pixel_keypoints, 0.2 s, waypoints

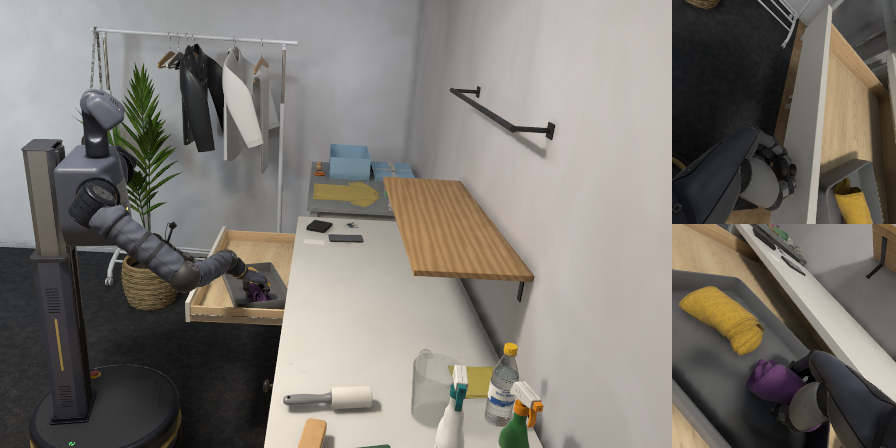R -301 273 2128, 2 91 40, 82 -25 51, 18, tips 15 29 124, 21 63 125, 4 62 125, -12 58 122, -28 60 109. L -546 176 2329, 92 39 -5, 11 -39 -92, 17, tips 15 -32 123, 21 -62 124, 4 -64 124, -13 -62 122, -27 -63 110. Base. Camera 1042, 6 -93 -35

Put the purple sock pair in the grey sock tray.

R417565500414610499425604501t500495500i500506500m500507501r500511500l500509500 L341545501367561504368563498t503467485i499512497m501515491r500500500l500500500 B500500500
